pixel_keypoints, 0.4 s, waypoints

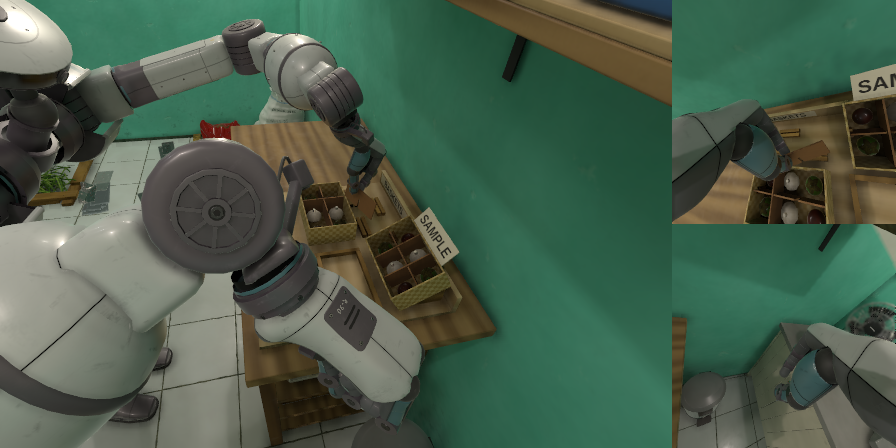R 21 175 368, -6 74 67, 89 35 -31, 4, tips 21 40 153, 24 76 154, 9 54 93. L 53 -93 871, -19 78 60, -71 31 -63, 0, tips 21 -47 153, 25 -68 155, 9 -55 88. Base. Camera 649, 6 -74 -67

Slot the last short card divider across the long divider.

R533658500t500500500i500500500m500500500 L513373479505443485507437488t500500500i500502499m500500500 B500500500
